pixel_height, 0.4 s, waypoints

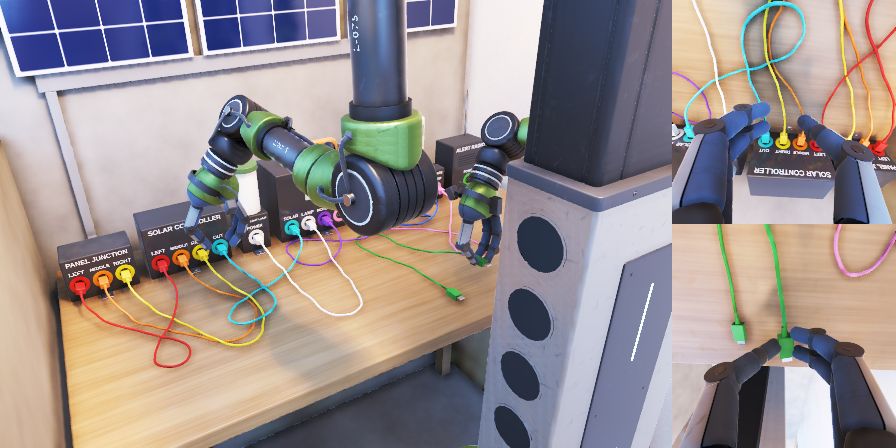R 256 522 877, 4 100 -6, 80 0 60, 10, tips 0 -11 143, 12 15 146, -12 15 146. L -241 453 861, -8 99 14, -88 0 -48, 30, tips 0 24 146, 12 -23 147, -12 -23 147. Base. Camera 584, -2 45 89, 100 4 0

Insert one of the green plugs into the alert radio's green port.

R483233075506445499490t500534476i500466480m500467481 L218238131500500500501t500500500i500500500m500500500 B500500500
